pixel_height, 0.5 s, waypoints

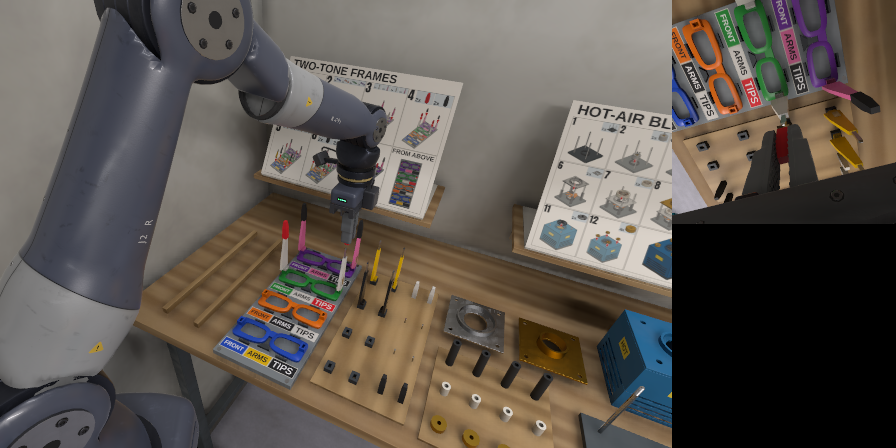R 56 401 571, 0 100 -1, 40 1 92, 11. Camera 568, 4 55 83, 100 -8 0

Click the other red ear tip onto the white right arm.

R346238156500500499489
